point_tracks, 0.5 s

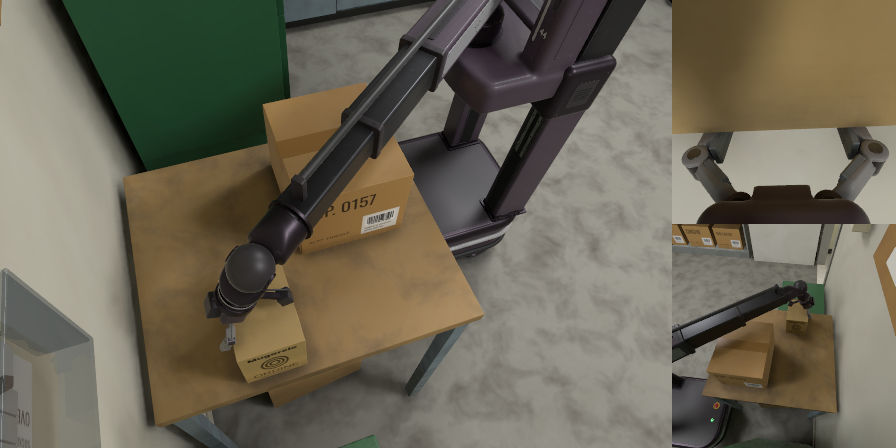R -207 182 841, -41 60 69, 32 80 -50, 70. Camera 935, 2 -53 -85
0: (236.5, 292.0, 0.758)
1: (213.6, 303.1, 0.863)
2: (223.9, 349.2, 0.818)

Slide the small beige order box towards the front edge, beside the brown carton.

0: (287.5, 275.9, 0.775)
1: (259.0, 288.5, 0.881)
2: (271.4, 333.0, 0.836)
